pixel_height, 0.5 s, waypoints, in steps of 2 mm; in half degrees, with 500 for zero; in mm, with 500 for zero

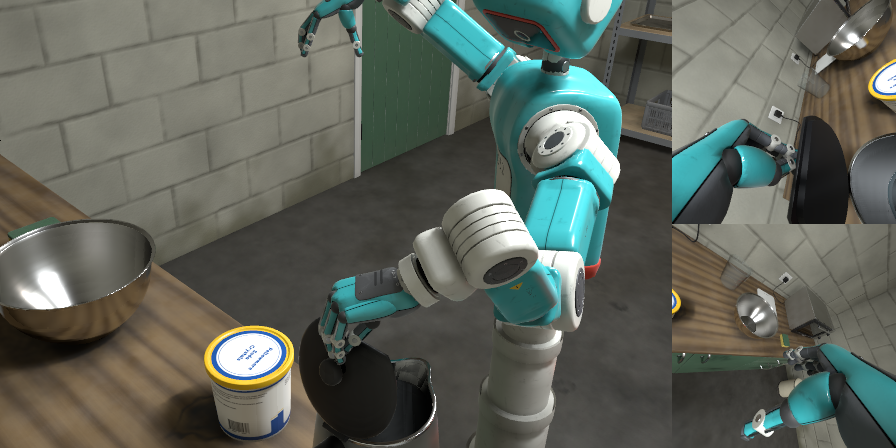R -8 255 941, -1 100 0, -100 -1 4, 63, tips 10 -8 81, 14 69 82, 3 70 83, -8 70 80, -19 69 68. L 3 386 463, -27 96 1, 96 27 -5, 0, tips 9 -30 81, 15 -31 82, 3 -33 83, -8 -32 80, -18 -34 72. Camera 1585, 0 49 87, 100 1 0

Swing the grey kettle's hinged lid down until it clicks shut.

R332050665500500500500 L378345581500493508500t500497499i500501500m500502499r500500500l500499500
